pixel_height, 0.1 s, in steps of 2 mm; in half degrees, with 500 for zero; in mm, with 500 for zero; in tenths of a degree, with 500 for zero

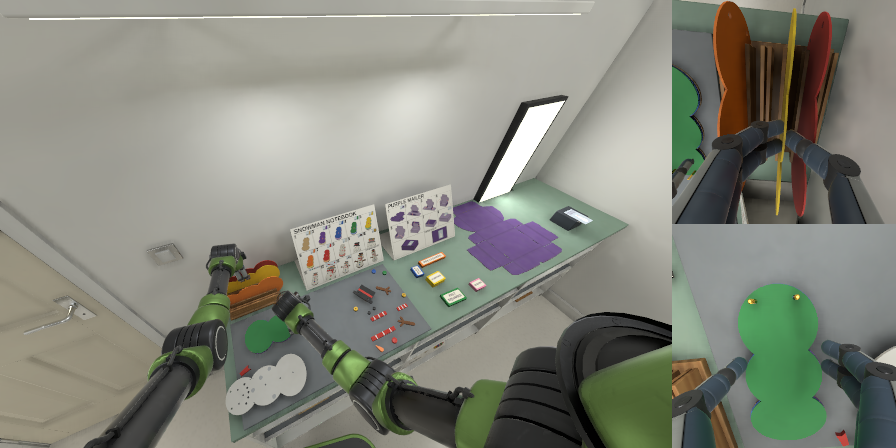R -176 901 420, 0 100 0, 40 0 -92, 81, tips 0 -49 145, 12 48 147, -12 48 147. L -387 835 579, 7 100 4, -42 0 91, 0, tips 0 8 145, 12 -7 147, -12 -7 146. Base. Camera 1819, 0 68 73, 100 0 0

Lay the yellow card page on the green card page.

R300310472500510500501t500500500i500500500m500501500 L244275492t500477486i500519490m500518491 B500500500
